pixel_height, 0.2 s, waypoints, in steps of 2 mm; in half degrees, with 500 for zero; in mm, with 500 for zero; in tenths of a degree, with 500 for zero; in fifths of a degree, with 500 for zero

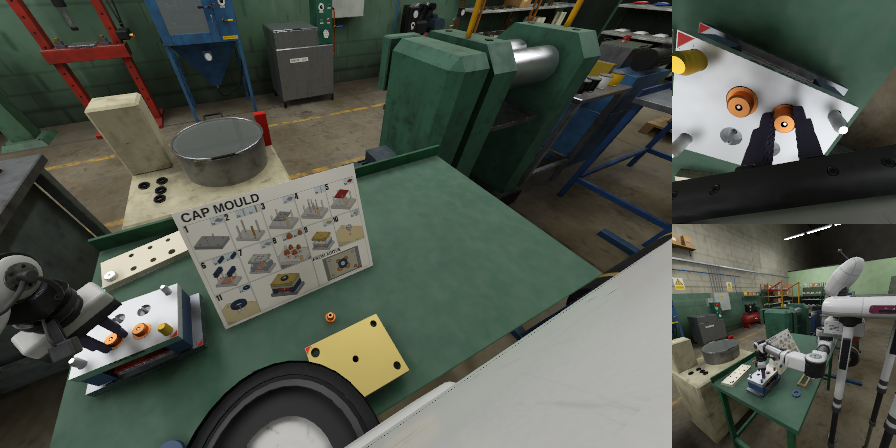R -438 495 156, 0 100 0, -48 0 -88, 22. Base. Head -26 47. Camera 605, 0 73 68, 100 0 0

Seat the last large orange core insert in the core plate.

R112339054500501500514 B500500500
